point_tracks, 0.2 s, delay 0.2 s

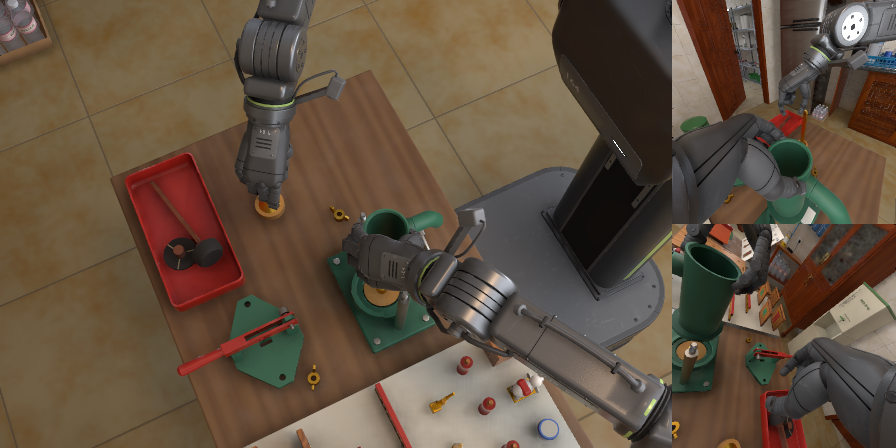R -78 -49 1026, 3 40 92, -21 90 -38, 19, tips 13 17 105, 13 62 106, 5 36 62, -8 34 55, -18 33 49. L 64 12 961, 7 -28 96, 100 6 -6, 51, tips 13 -8 105, 18 -72 106, 3 -72 105, -11 -67 102, -23 -68 92. Base. Camera 1148, -3 -39 -92
0: (268.0, 143.7, 0.916)
1: (281.2, 174.7, 1.034)
2: (274.3, 200.0, 1.019)
3: (0.013, 0.017, 0.105)
4: (0.013, 0.062, 0.106)
5: (0.005, 0.036, 0.062)
6: (-0.008, 0.034, 0.055)
7: (-0.018, 0.033, 0.049)
10: (384.4, 263.7, 0.846)
11: (413.5, 233.9, 0.959)
12: (357.5, 230.5, 0.963)
13: (0.013, -0.008, 0.105)
14: (0.018, -0.072, 0.106)
15: (0.003, -0.072, 0.105)
16: (-0.011, -0.067, 0.102)
17: (-0.023, -0.068, 0.092)
base: (0.000, 0.000, 0.000)

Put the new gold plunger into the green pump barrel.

0: (244.0, 100.0, 0.955)
1: (255.9, 134.2, 1.073)
2: (255.7, 158.6, 1.058)
4: (0.012, 0.062, 0.105)
5: (0.005, 0.037, 0.062)
6: (-0.009, 0.034, 0.055)
10: (382.7, 285.9, 0.919)
11: (404.6, 255.4, 1.032)
12: (363.3, 252.9, 1.036)
13: (0.019, -0.058, 0.083)
14: (0.017, -0.041, 0.099)
15: (0.004, -0.055, 0.102)
16: (-0.010, -0.058, 0.101)
17: (-0.023, -0.067, 0.092)
